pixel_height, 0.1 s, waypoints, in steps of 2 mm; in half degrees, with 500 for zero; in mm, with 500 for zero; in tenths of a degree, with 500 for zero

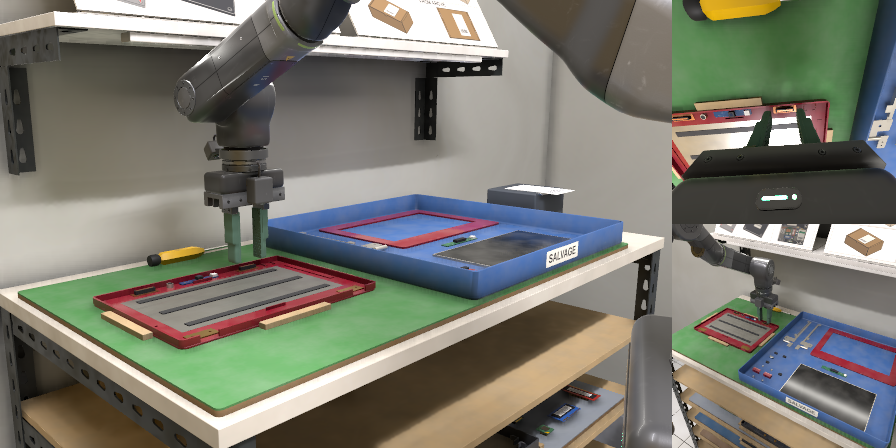R -131 225 922, 0 100 0, 71 0 70, 35. Base. Camera 1064, 0 20 98, 100 0 0

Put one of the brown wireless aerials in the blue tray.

R247258414499500500500 B500500500
